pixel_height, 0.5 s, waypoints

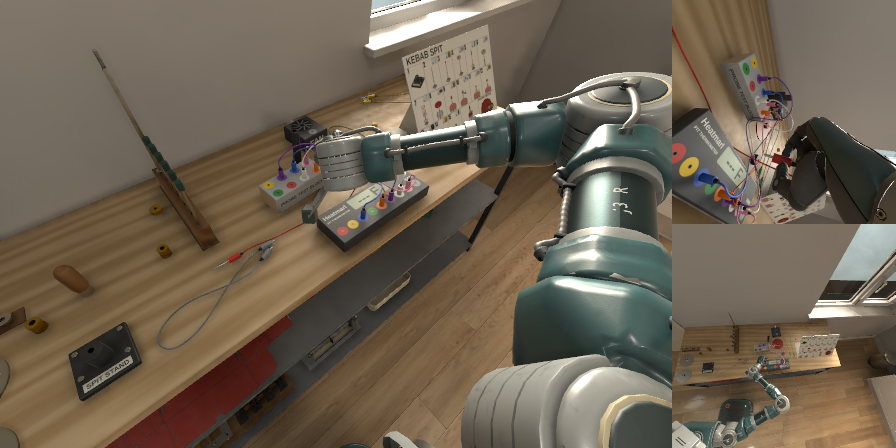R 26 430 530, 49 71 50, -69 -4 73, 1, tips 18 34 106, 19 56 108, 7 45 62, -11 43 56, -22 42 51. Base. Camera 599, 0 76 65, 100 0 0

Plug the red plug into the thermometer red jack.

R348205106509497483499t501514493i502487492m500500500r500500500l501499500
